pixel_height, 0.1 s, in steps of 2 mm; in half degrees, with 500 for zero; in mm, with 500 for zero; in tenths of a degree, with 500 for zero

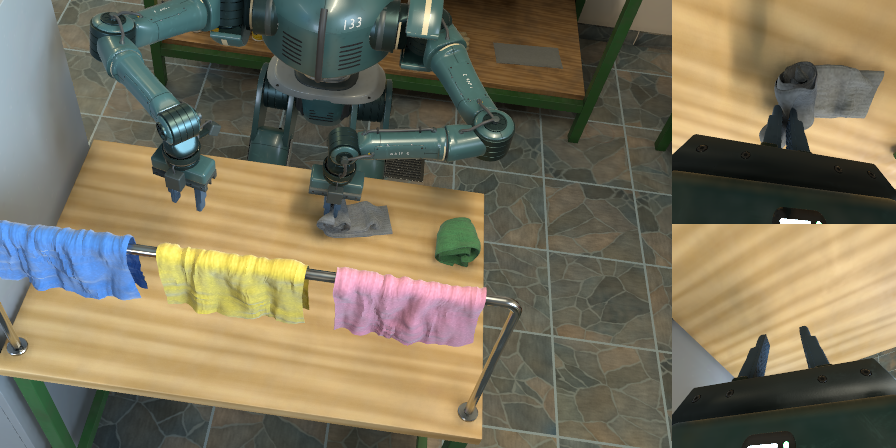R -206 1205 977, 0 100 0, 93 0 -36, 43. L 84 1349 1080, -6 100 0, 99 5 -9, 7. Base. Camera 2210, 6 79 61, 100 -7 0

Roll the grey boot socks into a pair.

R187199502 L335208432501494515497 B500500500
